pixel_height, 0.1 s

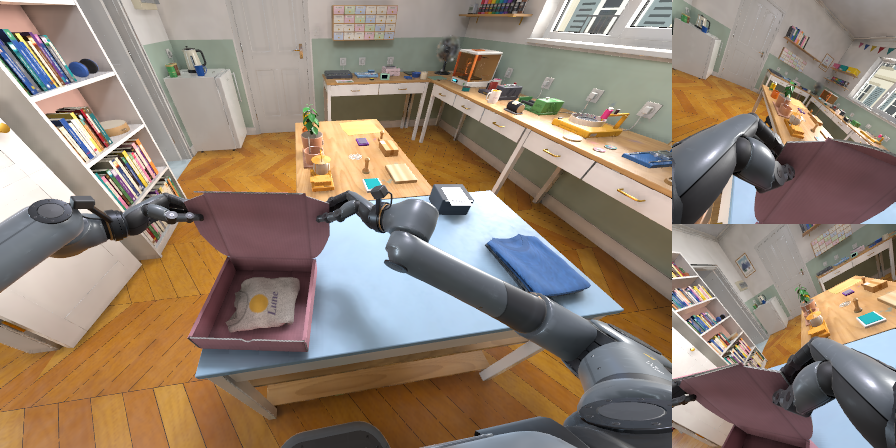R -33 357 416, -91 41 -1, 1 6 100, 2, tips 17 36 124, 24 57 125, 6 53 125, -13 52 122. L -341 359 421, 90 41 15, 17 0 -99, 0, tips 17 -38 123, 24 -52 125, 6 -53 125, -13 -53 121. Base. Head -9 43. Camera 579, 0 68 73, 100 0 0

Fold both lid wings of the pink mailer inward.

R321212224500498500498t501506498i500495499m500497499r500498499 L197213221500498500500t502487496i500505498m500502500r501505498 B500500500 E499500
